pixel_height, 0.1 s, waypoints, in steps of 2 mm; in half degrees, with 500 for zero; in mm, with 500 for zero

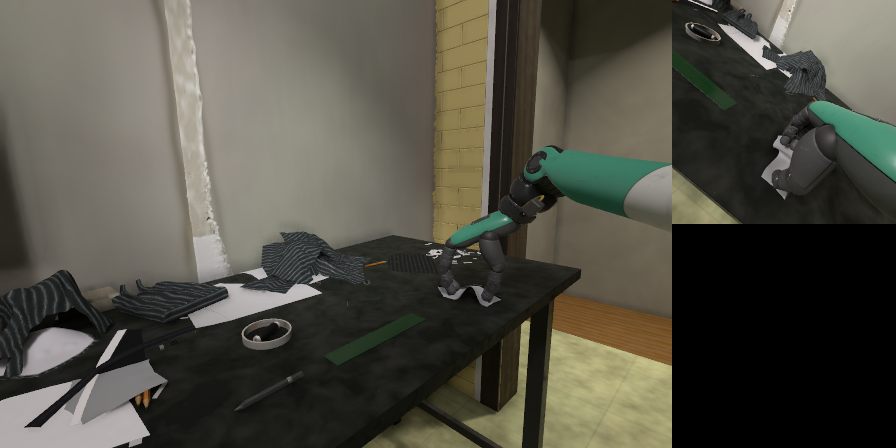R 262 265 650, 0 100 0, -77 0 64, 48, tips 21 26 153, 30 94 155, 6 95 154. Camera 1036, -1 18 98, 100 4 0

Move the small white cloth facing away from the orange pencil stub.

R469287386501500501501t500499500i500500500m500500500
